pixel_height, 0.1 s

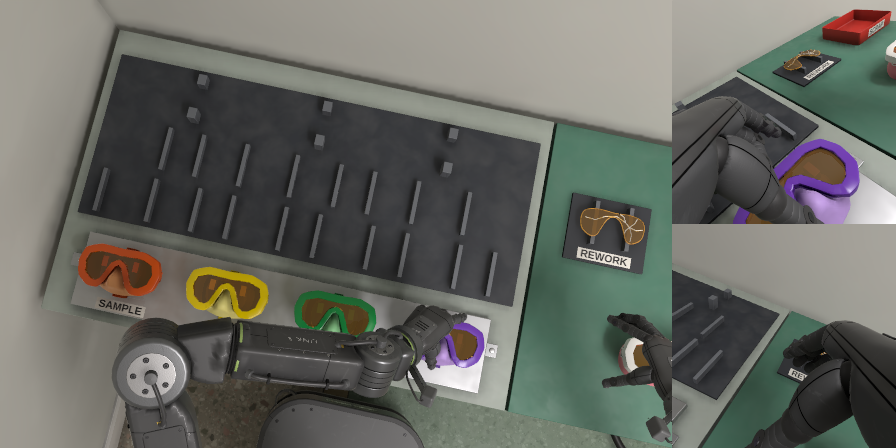R 431 956 -56, -45 89 8, 18 0 98, 81, tips 12 -9 104, 18 87 105, 3 88 106, -10 88 102, -23 85 88. L 196 1032 -43, 39 88 -27, -57 0 -82, 57, tips 12 8 104, 13 -87 105, 5 -36 62, -8 -34 55, -18 -33 49. Base. Camera 1146, 1 99 14, 100 -1 0

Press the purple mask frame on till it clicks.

R612350190500500500500t500500500i500499500m500500500r500500500l500502499 L439338109496518490501t500500500i500500500m500500500r500500500l500500501 B500500500
